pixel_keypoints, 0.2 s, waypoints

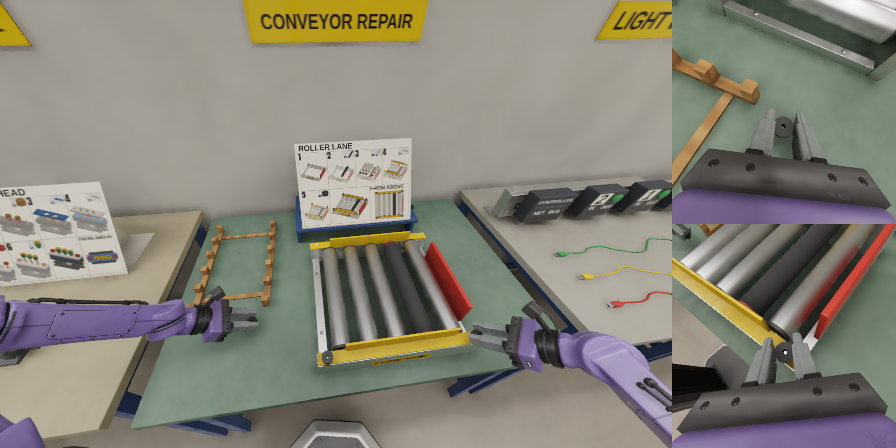R 354 275 562, -58 18 79, 61 -54 58, 26. L -245 278 648, 68 30 67, 38 64 -67, 27. Base. Camera 685, 0 -73 -69

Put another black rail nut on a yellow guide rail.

R701679504638670510640655496 L390616507433627513431612499 B500500500
